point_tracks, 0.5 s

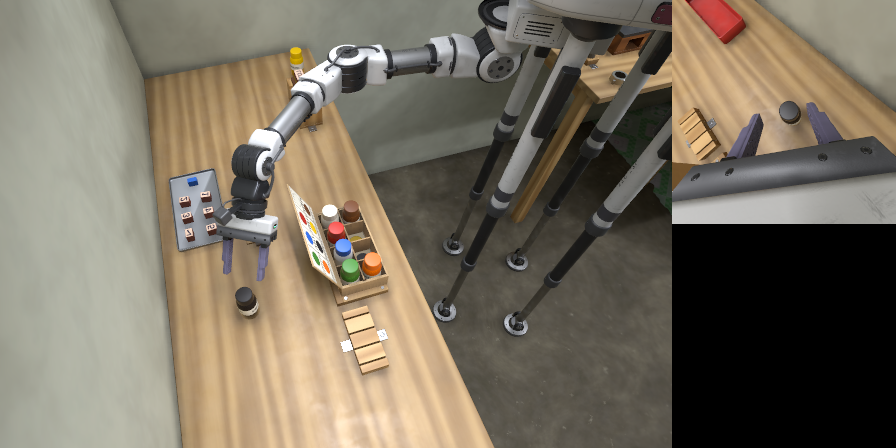R -189 96 915, -13 96 26, -97 -18 15, 62. Base. Camera 1755, 0 -57 -82
0: (247.7, 213.8, 0.884)
1: (261.9, 273.7, 0.909)
2: (224.4, 266.1, 0.921)
base: (0.000, 0.000, 0.000)

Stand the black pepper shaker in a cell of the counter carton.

0: (247.5, 224.5, 0.904)
1: (261.4, 282.8, 0.930)
2: (224.6, 275.3, 0.941)
